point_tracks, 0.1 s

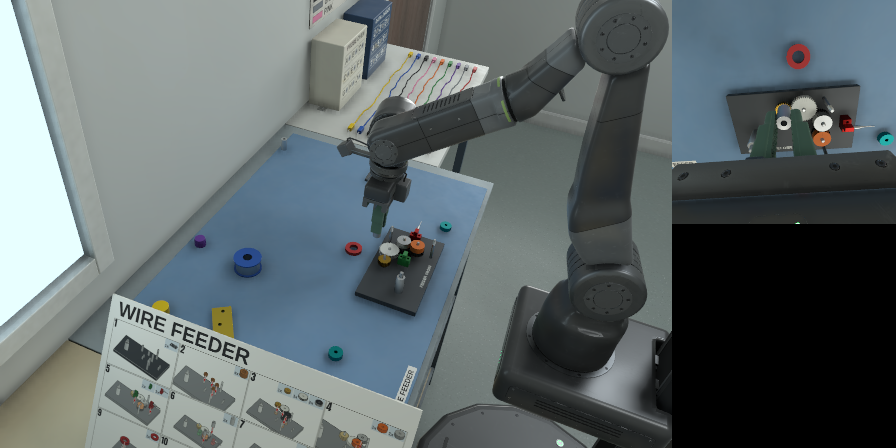R 84 0 1128, -8 77 63, 38 -56 73, 14. Base. Camera 1688, 7 -76 -64
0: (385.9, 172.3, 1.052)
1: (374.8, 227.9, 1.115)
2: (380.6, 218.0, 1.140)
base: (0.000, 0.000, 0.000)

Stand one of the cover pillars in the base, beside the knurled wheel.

0: (399.0, 161.7, 1.080)
1: (388.3, 215.2, 1.147)
2: (392.5, 207.7, 1.167)
base: (0.000, 0.000, -0.001)
